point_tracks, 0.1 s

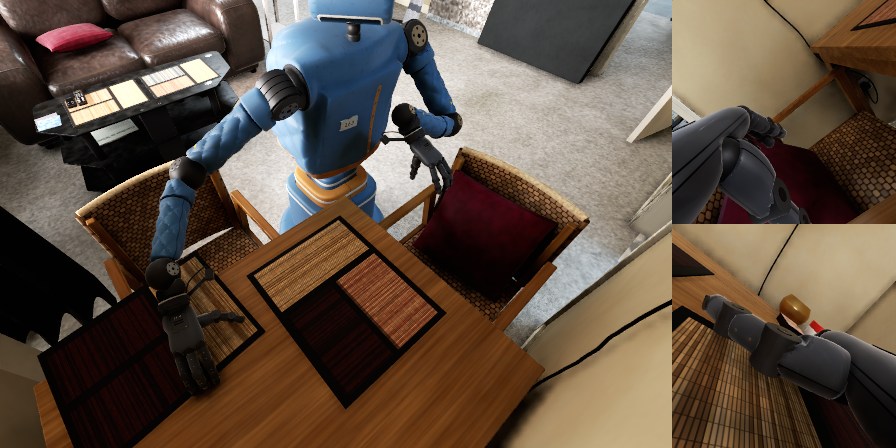R -289 311 740, 21 86 46, 40 36 -84, 53, tips 116 36 57, 29 106 123, 6 106 124, -18 107 121. L 290 -133 1045, 18 75 63, -61 -42 67, 96, tips 17 13 122, 29 -106 123, 6 -107 125, -18 -107 121. Camera 757, -1 -62 -79
0: (184.7, 322.2, 0.684)
1: (205.9, 349.6, 0.771)
2: (208.3, 372.5, 0.710)
3: (0.116, 0.036, 0.057)
4: (0.029, 0.106, 0.123)
5: (0.006, 0.106, 0.124)
6: (-0.018, 0.107, 0.121)
10: (425.8, 147.5, 0.969)
11: (412.0, 175.4, 1.084)
12: (440.9, 187.7, 1.006)
13: (0.017, 0.013, 0.122)
14: (0.029, -0.106, 0.123)
15: (0.006, -0.107, 0.125)
16: (-0.018, -0.107, 0.121)

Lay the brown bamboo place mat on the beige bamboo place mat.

0: (183.0, 321.7, 0.671)
1: (204.4, 347.5, 0.760)
2: (206.2, 371.2, 0.703)
4: (0.029, 0.103, 0.124)
5: (0.006, 0.103, 0.125)
6: (-0.018, 0.108, 0.120)
10: (425.8, 147.6, 0.969)
11: (411.9, 175.5, 1.084)
12: (440.8, 187.8, 1.006)
